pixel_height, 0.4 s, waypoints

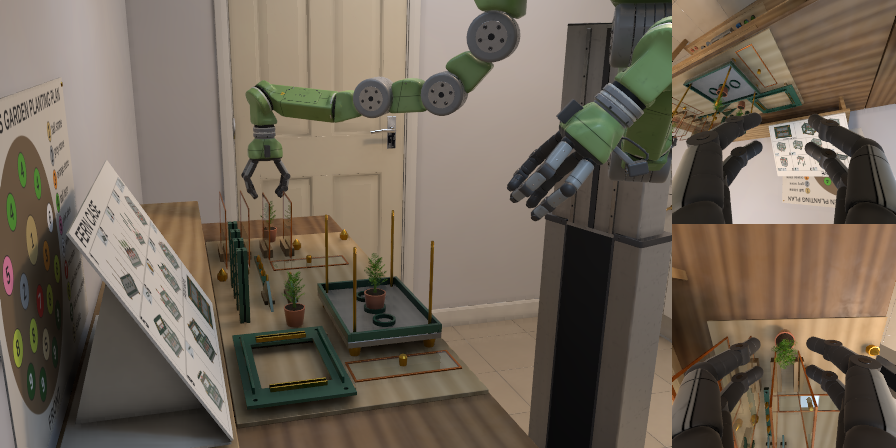R -192 405 1761, 0 100 0, 97 0 24, 51, tips 19 -34 147, 18 33 146, -18 34 146, -18 -33 146. L 264 214 890, -63 77 12, -19 0 -98, 52, tips 18 34 147, 18 -33 146, -18 -33 146, -18 34 146. Base. Camera 550, 0 27 96, 100 1 0

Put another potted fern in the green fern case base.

R267226044500500500499t500500500i500500500m500500500r500500500 L526196336500500500501t500499499i500500500m500500500r500500500 B500500500
